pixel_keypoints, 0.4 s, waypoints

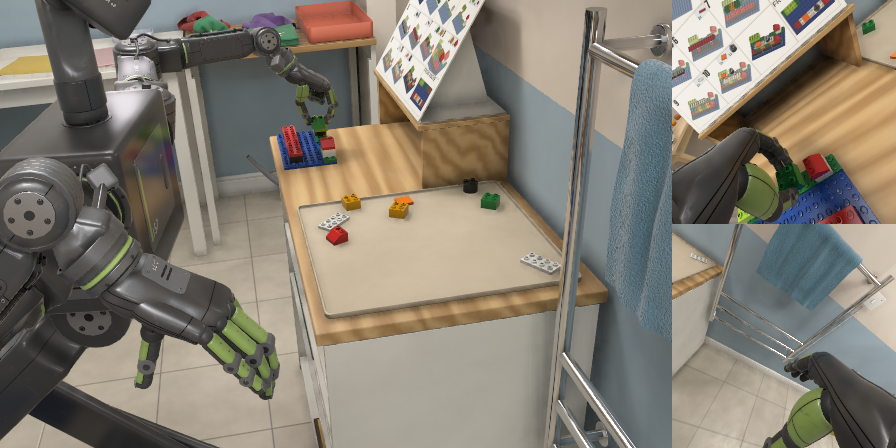R -124 142 682, 6 88 47, 100 -6 -3, 96, tips 15 -12 123, 21 106 124, 4 106 125, -13 107 122, -28 104 102. L -45 -253 1734, 7 88 47, -98 15 -12, 25, tips 15 -28 124, 24 -68 125, 7 -68 125, -10 -42 56, -22 -42 51. Base. Camera 679, -6 -88 -47

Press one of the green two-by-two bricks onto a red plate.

R350561499309727499429718499 L451267540449337539462335538t505460482i497521493m498520491r500501501l500500500 B500500500
